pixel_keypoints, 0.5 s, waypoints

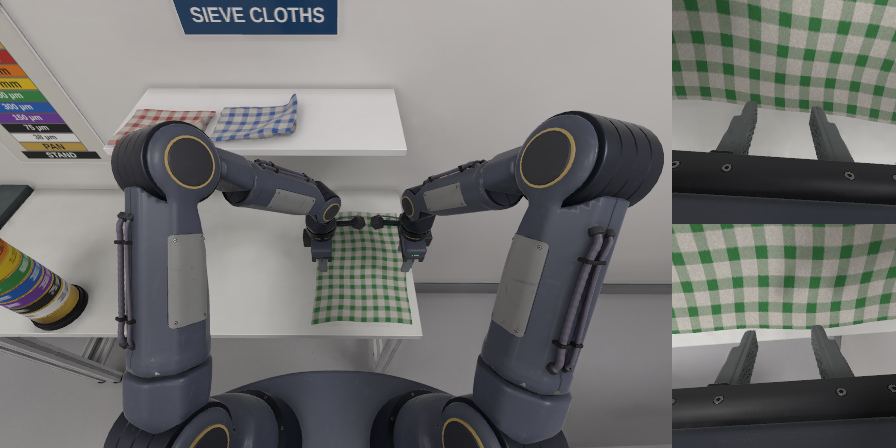R 178 89 788, 0 61 79, 0 -79 61, 51. L -33 91 799, 0 62 79, 1 79 -62, 50. Base. Head 0 52. Camera 748, 0 -61 -79

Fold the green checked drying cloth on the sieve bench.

R569509574563563567559530563 L486509557487563553488531550 B500500500
